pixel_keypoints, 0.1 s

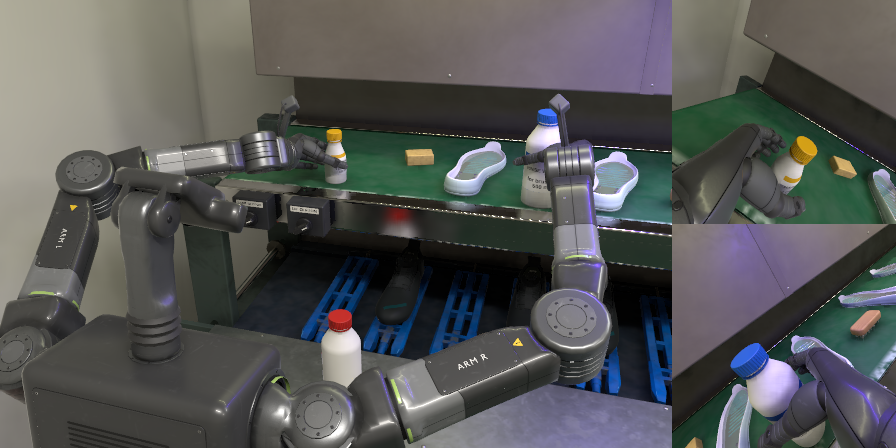R 396 -127 1231, -31 -3 95, 93 -19 30, 96, tips 15 -12 123, 21 106 124, 4 106 125, -13 107 122, -28 104 102. L -5 -142 1382, 85 24 46, 34 41 -84, 74, tips 15 -2 124, 21 -92 126, 4 -92 125, -12 -92 122, -27 -92 108. Camera 854, -4 -89 -45

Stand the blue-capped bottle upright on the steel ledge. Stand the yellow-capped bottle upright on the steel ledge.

R750391500681405500733391500t500504501i500498501m500498500r500497500l500499501 L447374500505410502490389498t500497500i500502500m500503500r500503500l499502500
